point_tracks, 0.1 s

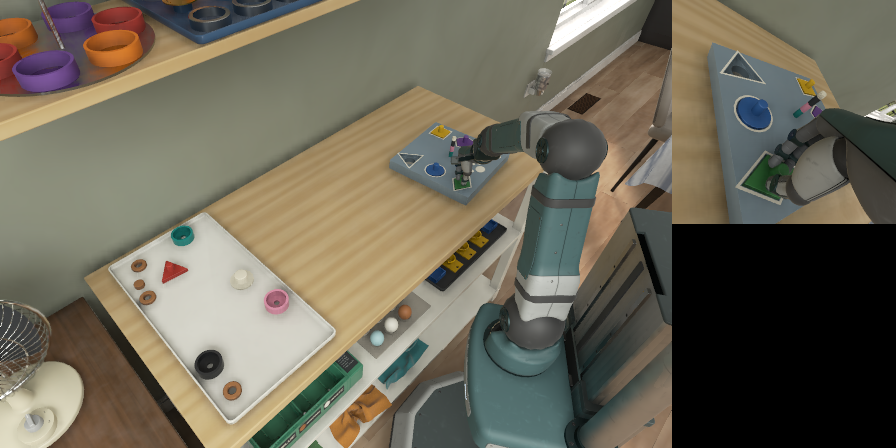R 365 -132 1293, 2 71 70, -1 -70 71, 8, tips 14 35 124, 24 57 125, 6 59 124. Base. Camera 898, -2 -69 -72
0: (469.6, 142.6, 1.208)
1: (462.6, 180.5, 1.283)
2: (460.5, 174.3, 1.303)
3: (0.014, 0.035, 0.124)
4: (0.024, 0.057, 0.125)
5: (0.006, 0.059, 0.124)
base: (0.000, 0.000, 0.000)

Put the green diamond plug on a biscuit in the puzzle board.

0: (469.4, 147.1, 1.218)
1: (462.2, 183.7, 1.294)
2: (460.8, 179.4, 1.309)
3: (0.015, 0.042, 0.122)
4: (0.023, 0.053, 0.124)
5: (0.006, 0.056, 0.123)
